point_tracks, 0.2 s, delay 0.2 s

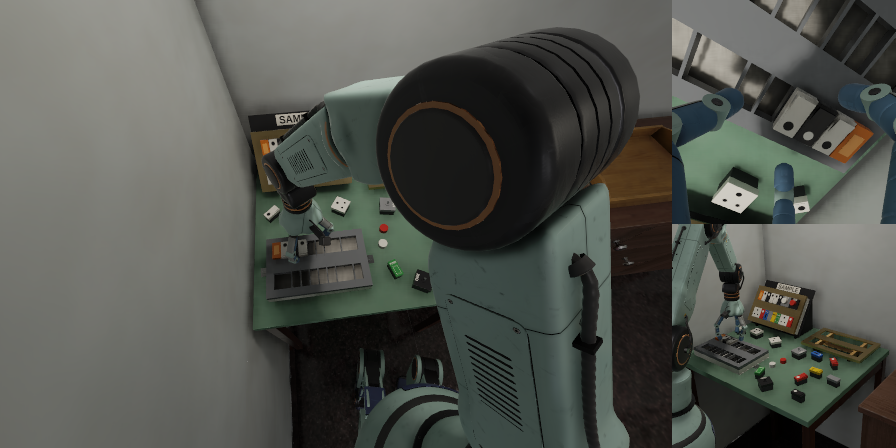R -76 43 661, 1 57 82, -99 13 -7, 82, tips 0 -42 147, 44 28 147, -46 26 147. Base. Camera 666, 0 -50 -87
0: (298.8, 211.2, 0.562)
1: (324.8, 237.3, 0.664)
2: (284.6, 242.7, 0.657)
3: (0.000, -0.042, 0.147)
4: (0.044, 0.028, 0.147)
5: (-0.046, 0.026, 0.147)
base: (0.000, 0.000, 0.000)

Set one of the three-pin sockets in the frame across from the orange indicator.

0: (311.9, 193.4, 0.575)
1: (332.9, 218.8, 0.682)
2: (299.2, 227.5, 0.669)
3: (0.000, -0.043, 0.147)
4: (0.037, 0.022, 0.147)
5: (-0.038, 0.021, 0.147)
